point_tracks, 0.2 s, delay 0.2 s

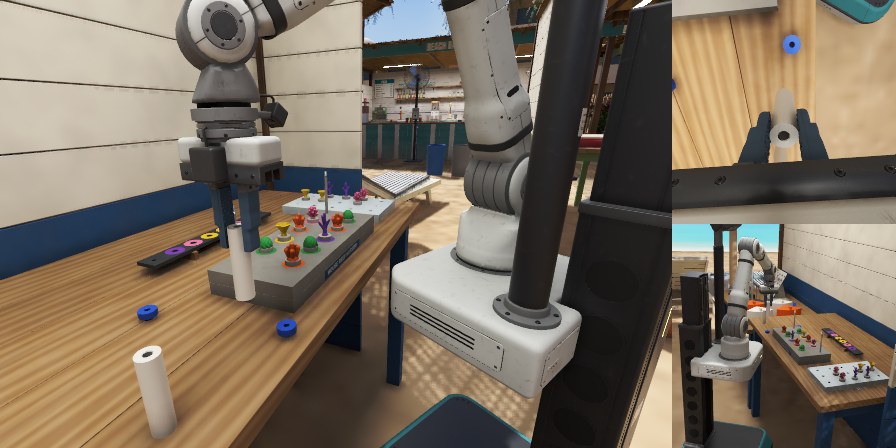R -118 18 412, 2 95 31, 92 10 -38, 24. Base. Camera 314, -2 -95 -31
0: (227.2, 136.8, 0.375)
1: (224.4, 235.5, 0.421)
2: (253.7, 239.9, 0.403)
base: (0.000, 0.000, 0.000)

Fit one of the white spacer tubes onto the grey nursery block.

0: (219.7, 90.6, 0.433)
1: (220.2, 182.0, 0.477)
2: (241.1, 183.5, 0.462)
